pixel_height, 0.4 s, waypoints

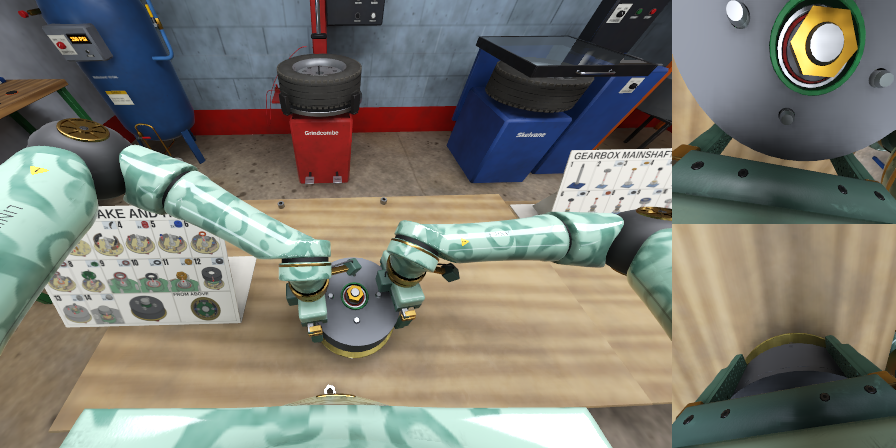R 127 506 202, 0 100 0, 15 0 -99, 110. L -48 503 175, -1 100 0, 16 0 -99, 110. Base. Head 0 50. Camera 583, 0 77 64, 100 0 0

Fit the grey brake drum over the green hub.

R385299062501501500500 L318309066501500500499 B500500500
